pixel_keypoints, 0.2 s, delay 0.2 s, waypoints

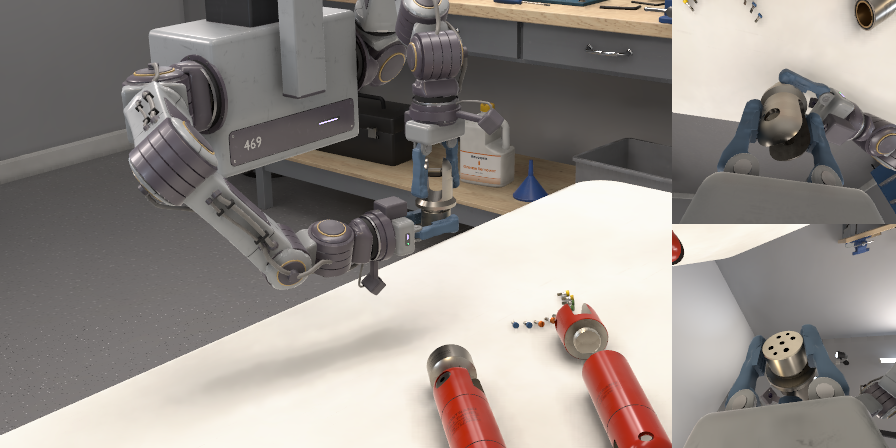R 143 -6 1573, 85 -22 47, -52 -28 81, 37. L 138 -58 1552, 3 94 34, -75 25 -61, 47. Base. Camera 700, -4 -94 -34

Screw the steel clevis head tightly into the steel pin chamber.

R529519499610498502590484497 L597310500576445500619428499 B499500500
